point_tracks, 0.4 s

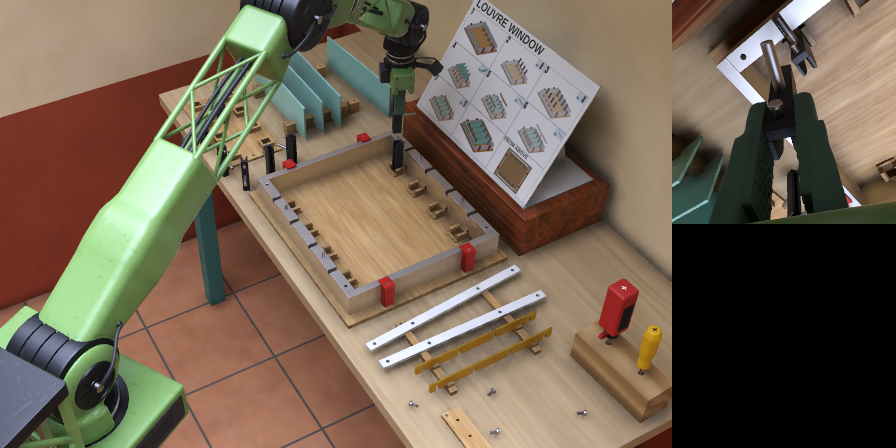R 142 -257 2202, 1 72 69, 11 69 -72, 15. Base. Camera 1493, -1 -73 -69
0: (399.1, 67.0, 2.119)
1: (395.7, 106.1, 2.215)
2: (398.2, 115.4, 2.190)
base: (0.000, 0.000, 0.000)

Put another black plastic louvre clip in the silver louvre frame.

0: (419.5, 98.7, 2.073)
1: (414.1, 139.7, 2.163)
2: (418.8, 144.8, 2.150)
